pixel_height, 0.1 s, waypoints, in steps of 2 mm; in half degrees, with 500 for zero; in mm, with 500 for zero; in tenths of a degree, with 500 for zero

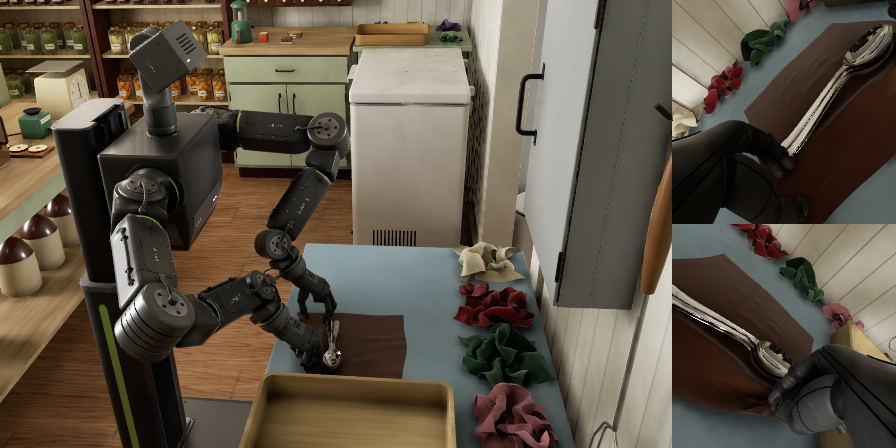R -90 886 1056, 0 100 0, 99 0 -12, 0, tips 15 42 101, 20 46 104, 7 47 104, -8 36 47, -18 35 43. L -74 901 1237, -4 100 0, -99 -4 13, 29, tips 13 -19 104, 20 -61 105, 5 -61 105, -8 -34 55, -17 -33 50. Base. Camera 1675, -1 47 88, 100 3 0

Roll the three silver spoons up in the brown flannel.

R304361394500500501500t502517490i498489495m498489494r500500500l500499501 L314315386500499500501t500502500i500499500m500500500r499500499l500500500 B500500500
